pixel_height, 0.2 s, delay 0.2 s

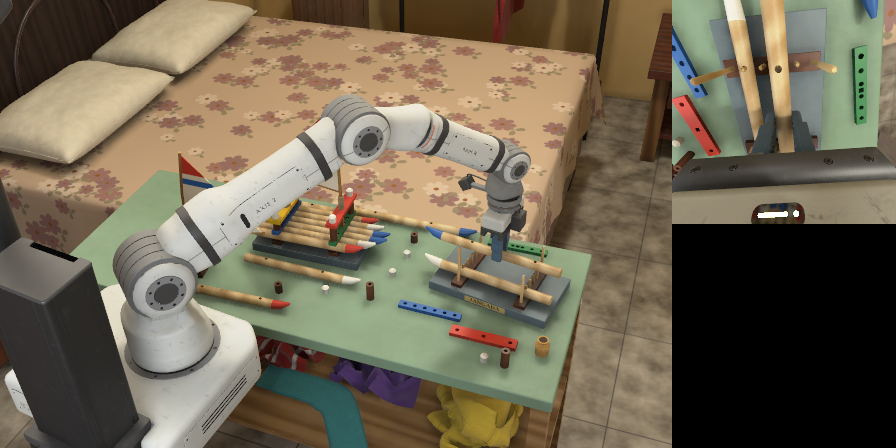R 282 1068 1322, 0 100 0, 54 0 84, 19. Camera 1154, -3 59 80, 100 6 0

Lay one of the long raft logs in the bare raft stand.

R498255076500500500481
